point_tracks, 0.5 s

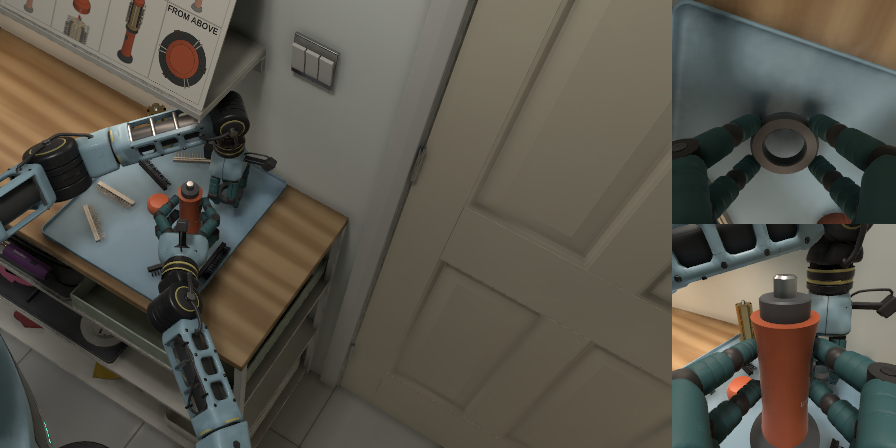R -264 -25 1293, -3 -73 69, 99 7 13, 34, tips 19 -24 130, 19 26 131, -19 25 131, -19 -24 130. L -215 -68 1457, -11 57 82, -22 79 -57, 35, tips 19 26 130, 19 -25 130, -19 -27 131, -19 28 131. Base. Camera 1213, 13 -56 -81
0: (181.1, 259.5, 1.211)
1: (173.4, 207.7, 1.290)
2: (203.7, 210.0, 1.297)
3: (0.019, -0.024, 0.130)
4: (0.019, 0.026, 0.131)
5: (-0.019, 0.025, 0.131)
6: (-0.019, -0.024, 0.130)
10: (228.4, 151.1, 1.359)
11: (225.2, 199.7, 1.441)
12: (233.5, 179.2, 1.473)
13: (0.019, 0.026, 0.130)
14: (0.019, -0.025, 0.130)
15: (-0.019, -0.027, 0.131)
16: (-0.019, 0.028, 0.131)
base: (0.000, 0.000, 0.000)

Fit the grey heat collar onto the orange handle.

0: (238.5, 292.8, 1.126)
1: (220.7, 263.4, 1.231)
2: (243.5, 260.3, 1.238)
3: (0.019, 0.006, 0.115)
4: (0.019, -0.021, 0.101)
5: (-0.019, -0.020, 0.102)
6: (-0.019, 0.021, 0.103)
10: (171.2, 192.3, 1.261)
11: (183.4, 243.9, 1.339)
12: (196.6, 229.6, 1.359)
13: (0.018, 0.015, 0.128)
14: (0.020, -0.009, 0.126)
15: (-0.018, -0.006, 0.125)
16: (-0.018, 0.007, 0.125)
